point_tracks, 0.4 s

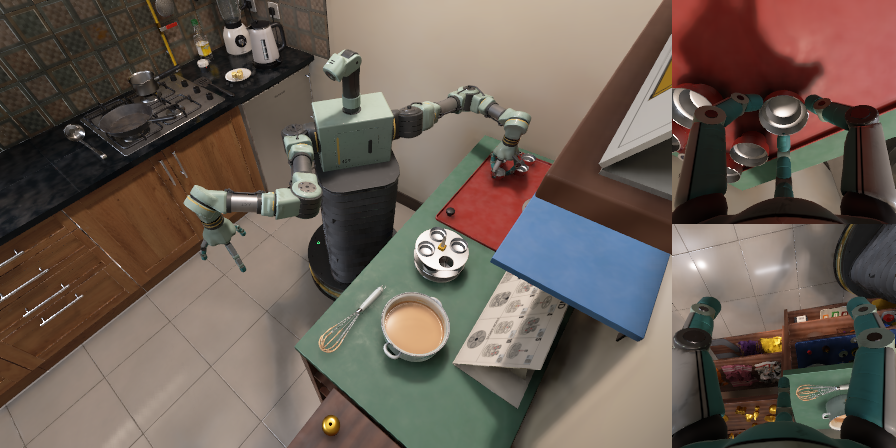R -339 90 1095, 6 63 77, 98 -17 6, 142, tips 0 -82 147, 71 41 147, -71 41 147. L 693 -225 1460, 7 64 77, -70 58 -42, 55, tips 0 35 146, 31 -18 147, -31 -18 146. Base. Camera 1069, -6 -63 -77
0: (216.6, 227.8, 1.002)
1: (203.5, 255.6, 1.090)
2: (254.3, 246.6, 1.100)
3: (0.000, -0.082, 0.147)
4: (0.071, 0.041, 0.147)
5: (-0.071, 0.041, 0.147)
10: (506.5, 147.5, 1.368)
11: (493.1, 174.8, 1.444)
12: (501.9, 165.7, 1.476)
13: (0.000, 0.035, 0.146)
14: (0.031, -0.018, 0.147)
15: (-0.031, -0.018, 0.146)
base: (0.000, 0.000, 0.000)

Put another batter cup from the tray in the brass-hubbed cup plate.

10: (507.9, 143.9, 1.355)
11: (495.3, 170.6, 1.435)
12: (502.1, 163.6, 1.459)
13: (0.000, 0.023, 0.143)
14: (0.016, -0.009, 0.141)
15: (-0.016, -0.010, 0.142)
